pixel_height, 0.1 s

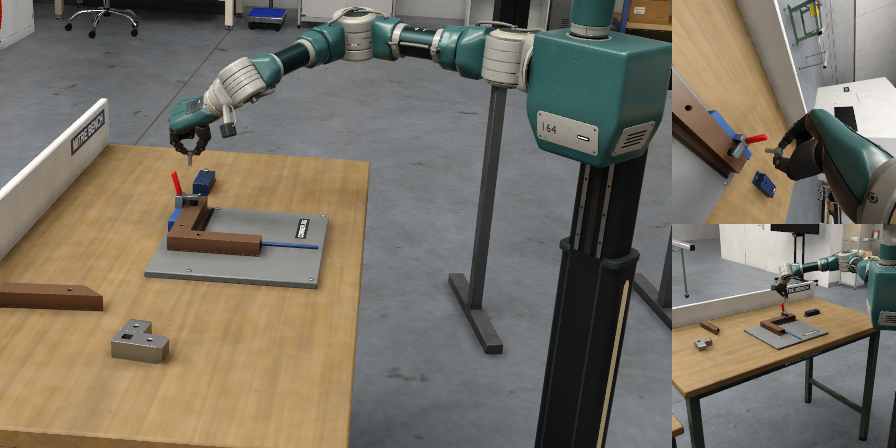R -265 625 1941, -4 84 54, -100 -2 -3, 3, tips 15 34 124, 16 59 124, 7 45 62, -10 43 56, -22 42 51. Base. Camera 793, 2 37 93, 100 -5 0

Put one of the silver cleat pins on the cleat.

R185158165501500499497t501507498i501493498m500500501r500500500l500500500 B500500500
